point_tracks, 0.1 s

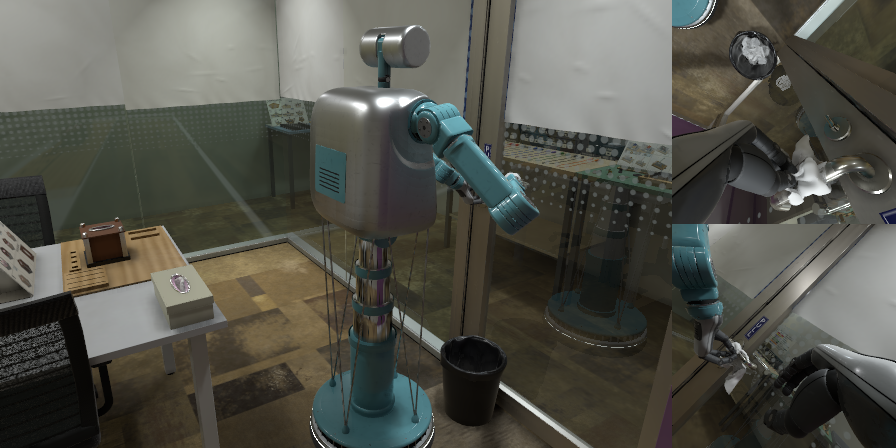R 597 -94 1647, 29 52 80, 33 -84 43, 30, tips 15 24 124, 24 69 126, 7 70 125. L 584 -128 1897, 91 -18 38, -15 -98 -12, 0, tips 13 -43 124, 21 -51 125, 4 -52 126. Base. Camera 1517, -2 -94 -34
0: (509.2, 174.3, 1.551)
1: (508.1, 201.5, 1.636)
2: (510.6, 189.5, 1.658)
3: (0.015, 0.024, 0.124)
4: (0.024, 0.069, 0.126)
5: (0.007, 0.070, 0.125)
10: (458.5, 195.5, 1.852)
11: (482.9, 188.0, 1.896)
12: (483.5, 193.0, 1.898)
13: (0.013, -0.043, 0.124)
14: (0.021, -0.051, 0.125)
15: (0.004, -0.052, 0.126)
base: (0.000, 0.000, 0.000)

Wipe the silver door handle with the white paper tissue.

0: (509.4, 174.4, 1.551)
1: (508.2, 201.6, 1.637)
2: (510.7, 189.6, 1.658)
10: (453.1, 193.4, 1.879)
11: (477.2, 186.1, 1.923)
12: (477.8, 191.1, 1.925)
13: (0.016, -0.056, 0.120)
14: (0.020, -0.043, 0.121)
15: (0.004, -0.046, 0.123)
